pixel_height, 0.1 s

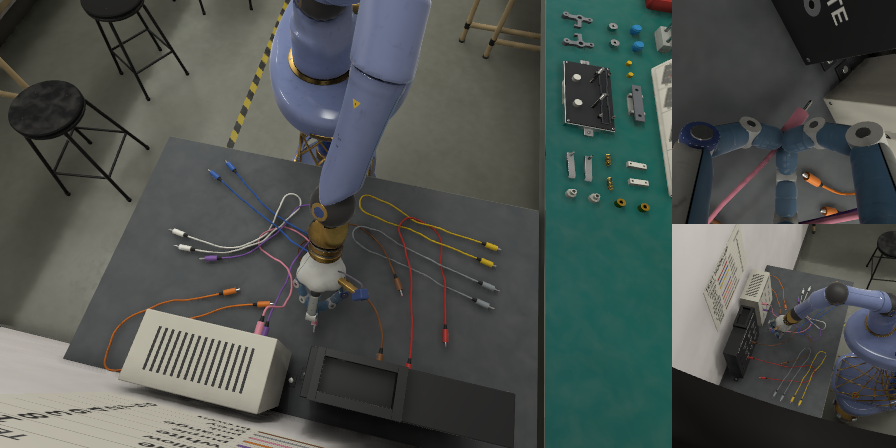R -25 757 139, -12 85 -51, -94 -26 -20, 1, tips 0 -10 132, 7 3 129, -6 6 133. Base. Camera 809, 2 92 39, 100 -2 0

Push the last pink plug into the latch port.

R314306085500500500499t500509494i492496494m512490488 B500500500
